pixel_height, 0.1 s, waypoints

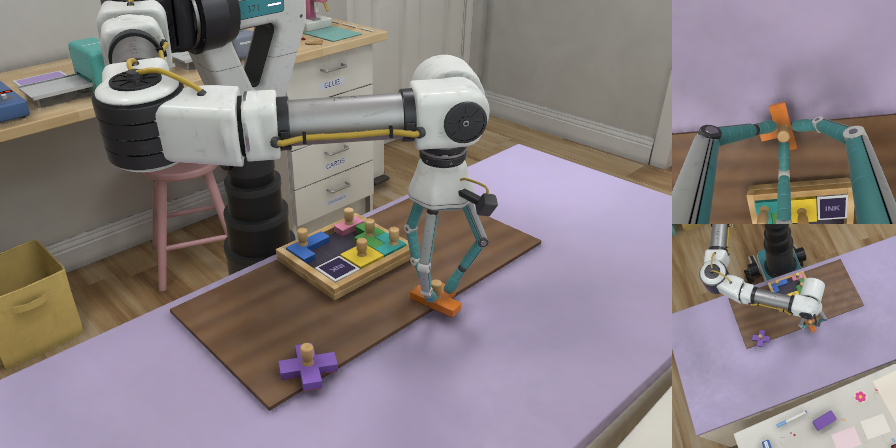R 123 549 746, 0 100 0, -100 0 -8, 23, tips 0 -18 199, 16 9 199, -15 9 199. Camera 590, -2 51 86, 100 4 0

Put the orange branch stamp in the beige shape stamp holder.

R435286042500500500492t500504500i497498500m504497500
